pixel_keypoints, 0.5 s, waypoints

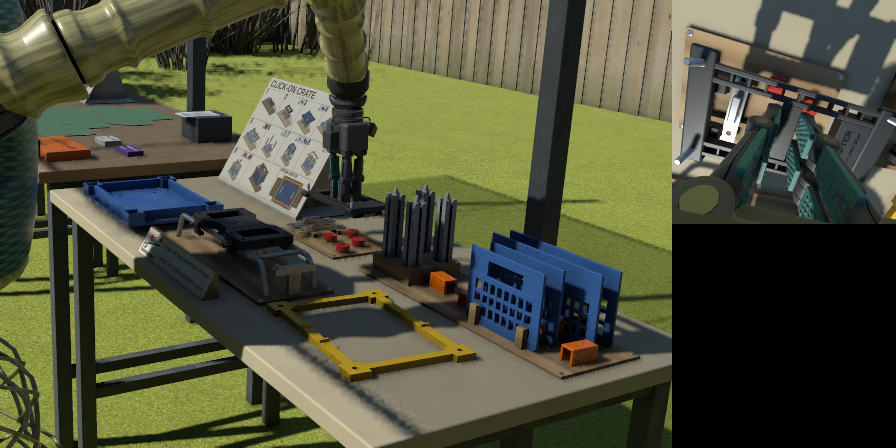R 20 -64 1890, -2 97 24, 52 22 -83, 17. Base. Camera 562, 5 -96 -27

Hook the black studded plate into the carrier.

R434338427433431422438434429 B500500500
